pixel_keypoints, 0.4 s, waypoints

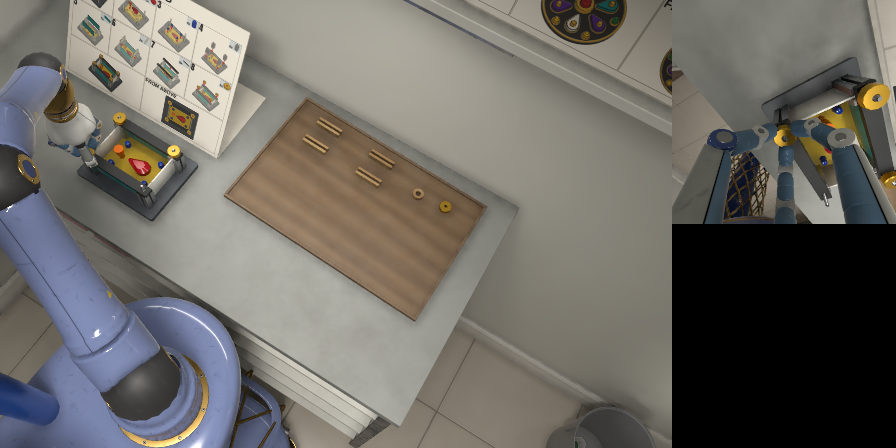R -503 -145 1274, -7 40 91, 100 3 6, 19, tips 0 -17 145, 17 7 145, -13 10 145. Base. Camera 2079, 7 -40 -91

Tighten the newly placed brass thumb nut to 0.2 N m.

R232342499241391499261392499t500527482i462486471m530476473 B500500500
